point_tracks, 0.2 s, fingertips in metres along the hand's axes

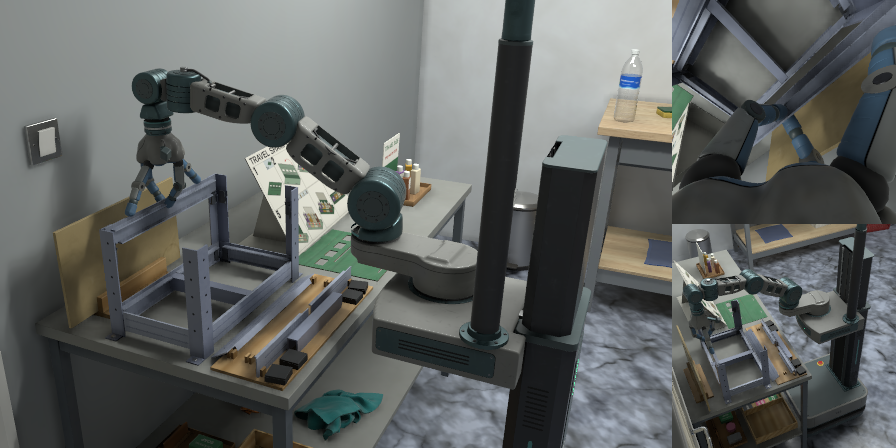R -392 -54 1584, 1 93 36, -91 -14 38, 0, tips 0 -7 157, 121 0 140, 0 8 157, -124 0 138. Base. Camera 791, 1 -93 -38
0: (159.3, 148.6, 1.541)
1: (168.3, 199.9, 1.580)
2: (161.2, 198.8, 1.587)
3 thumb: (0.000, -0.007, 0.157)
4 index: (0.121, 0.000, 0.140)
5 middle: (0.000, 0.008, 0.157)
6 ring: (-0.124, 0.000, 0.138)
base: (0.000, 0.000, 0.000)

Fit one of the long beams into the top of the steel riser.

0: (159.5, 155.5, 1.547)
1: (168.4, 206.4, 1.586)
2: (161.3, 205.3, 1.594)
3 thumb: (0.000, 0.015, 0.143)
4 index: (0.113, 0.000, 0.146)
5 middle: (0.000, -0.026, 0.130)
6 ring: (-0.117, 0.000, 0.144)
